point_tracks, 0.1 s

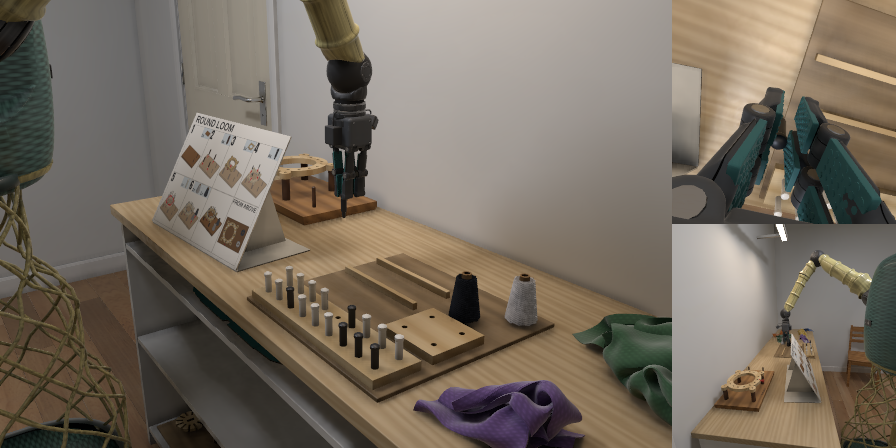R 28 -73 1285, 1 95 32, 56 26 -79, 13. Base. Camera 521, -1 -95 -33
0: (348.6, 127.7, 1.246)
1: (344.1, 185.1, 1.297)
2: (353.5, 188.6, 1.272)
base: (0.000, 0.000, 0.000)

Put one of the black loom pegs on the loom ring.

0: (342.6, 119.7, 1.293)
1: (339.4, 175.5, 1.343)
2: (346.7, 178.2, 1.322)
